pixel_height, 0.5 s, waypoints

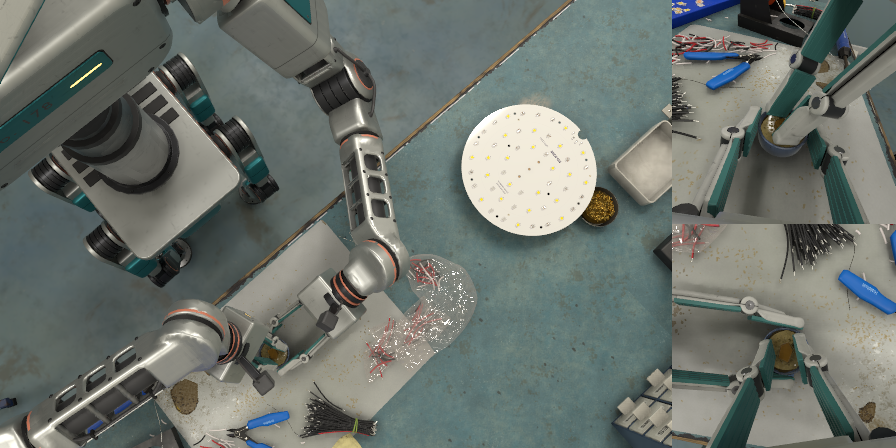R -114 997 -83, 31 94 -17, -48 0 -88, 24. L -109 1013 -79, -68 46 -58, -65 0 76, 53. Camera 1039, 0 99 15, 100 0 0

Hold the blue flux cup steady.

R259359106500500499501 L275351028500500500496
